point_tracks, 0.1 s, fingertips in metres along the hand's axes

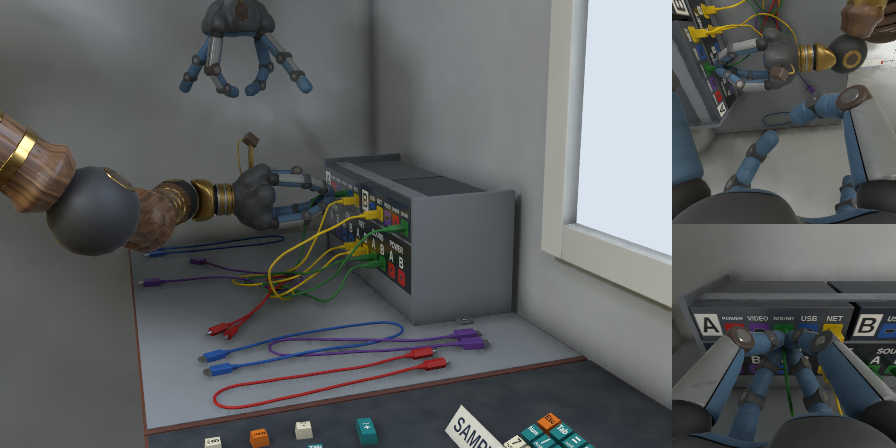R -21 -55 1357, 95 -5 29, 20 84 -50, 0, tips 0 -11 177, 9 1 178, 0 9 177, -8 1 177. L -173 -237 1309, 3 97 23, -55 21 -81, 28, tips 0 23 162, 146 0 157, 0 -24 163, -145 0 158. Base. Camera 1209, -3 -97 -23
0: (262.6, 196.8, 1.322)
1: (323.2, 190.1, 1.362)
2: (325.2, 198.7, 1.352)
3 thumb: (0.000, -0.011, 0.177)
4 index: (0.009, 0.001, 0.178)
5 middle: (0.000, 0.009, 0.177)
6 ring: (-0.008, 0.001, 0.177)
10: (237.3, 27.8, 1.281)
11: (232.6, 95.9, 1.290)
12: (249.7, 94.2, 1.329)
13 thumb: (0.000, 0.023, 0.162)
14 index: (0.146, 0.000, 0.157)
15 middle: (0.000, -0.024, 0.163)
16 ring: (-0.145, 0.000, 0.158)
base: (0.000, 0.000, 0.000)

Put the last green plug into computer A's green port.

0: (271.0, 196.6, 1.323)
1: (331.5, 189.9, 1.362)
2: (333.5, 198.4, 1.352)
3 thumb: (0.000, 0.006, 0.166)
4 index: (-0.020, 0.000, 0.157)
5 middle: (0.000, -0.018, 0.159)
6 ring: (0.019, 0.000, 0.159)
10: (238.2, 28.3, 1.282)
11: (233.3, 96.3, 1.291)
12: (250.4, 94.7, 1.329)
